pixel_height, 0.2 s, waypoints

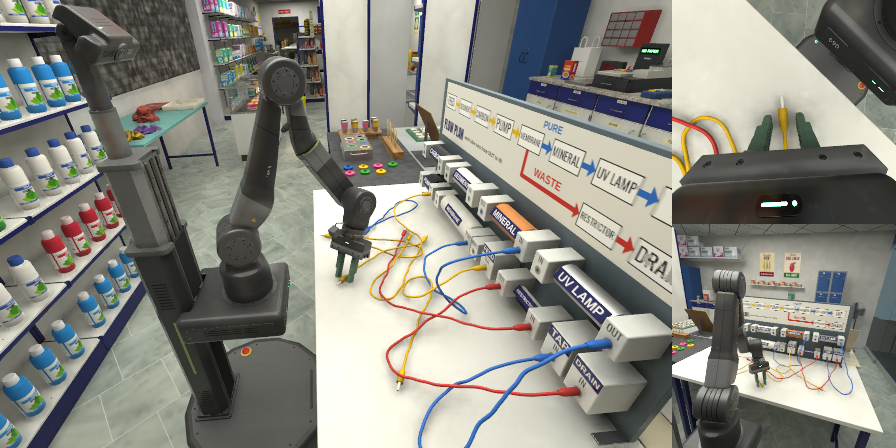R -2 621 753, -22 93 -29, -79 0 61, 33. Base. Camera 635, -2 51 86, 100 5 0

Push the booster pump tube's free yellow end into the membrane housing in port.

R344275014500500500467 B500500500
